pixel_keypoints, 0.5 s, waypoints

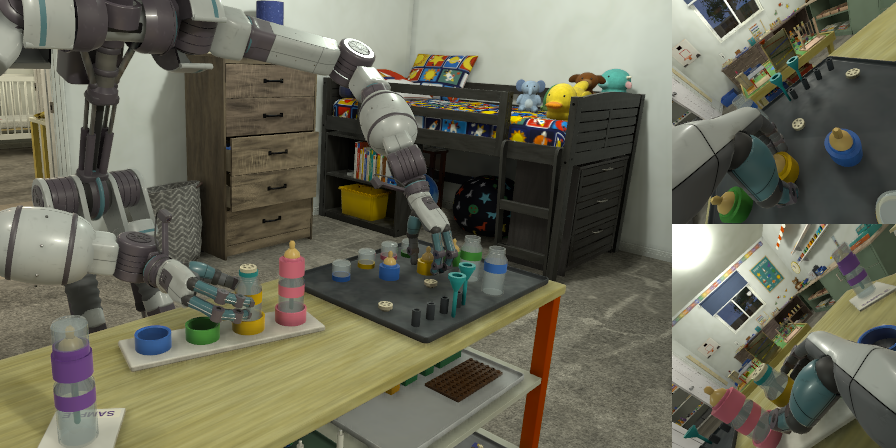R -170 133 1113, 95 25 16, 9 27 -96, 63, tips 21 16 153, 30 99 155, 6 100 154. L 220 93 1476, -4 96 27, -59 -24 77, 55, tips 21 -20 153, 30 -95 154, 5 -96 154. Base. Camera 509, 4 -96 -27

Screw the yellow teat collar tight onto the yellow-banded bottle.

R343583500409592502406620498t499500500i500500500m500500500 L592485500580550496597561504t500493500i500508500m500509500 B500500500
